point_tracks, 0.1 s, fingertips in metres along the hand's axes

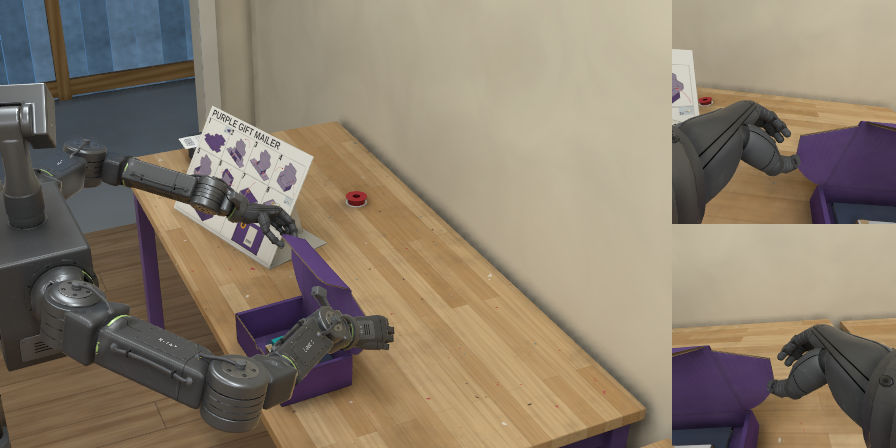R 62 207 1947, -2 23 97, 99 -12 5, 30, tips 12 18 105, 18 60 105, 3 61 105, -10 61 102, -23 63 92. L -110 35 2245, 57 82 -5, -68 43 -60, 27, tips 13 -19 104, 18 -59 105, 3 -59 105, -10 -61 102, -24 -63 92. Base. Camera 2118, 0 -87 -50
0: (370.6, 320.7, 1.830)
1: (354.4, 330.8, 1.945)
2: (379.6, 327.6, 1.948)
3 thumb: (0.012, 0.018, 0.105)
4 index: (0.018, 0.060, 0.105)
5 middle: (0.003, 0.061, 0.105)
6 ring: (-0.010, 0.061, 0.102)
7 little: (-0.023, 0.063, 0.092)
10: (255.8, 194.9, 2.251)
11: (278.5, 243.3, 2.231)
12: (293.2, 234.1, 2.258)
13 thumb: (0.013, -0.019, 0.104)
14 index: (0.018, -0.059, 0.105)
15 middle: (0.003, -0.059, 0.105)
16 ring: (-0.010, -0.061, 0.102)
17 little: (-0.024, -0.063, 0.092)
base: (0.000, 0.000, 0.000)

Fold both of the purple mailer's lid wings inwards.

0: (358.8, 310.6, 1.874)
1: (346.1, 316.1, 1.992)
2: (370.9, 313.7, 1.992)
6 ring: (-0.010, 0.062, 0.102)
10: (263.8, 208.3, 2.216)
11: (290.6, 255.3, 2.190)
12: (305.3, 244.6, 2.222)
13 thumb: (0.013, -0.018, 0.105)
14 index: (0.018, -0.060, 0.105)
15 middle: (0.003, -0.061, 0.105)
17 little: (-0.023, -0.063, 0.092)
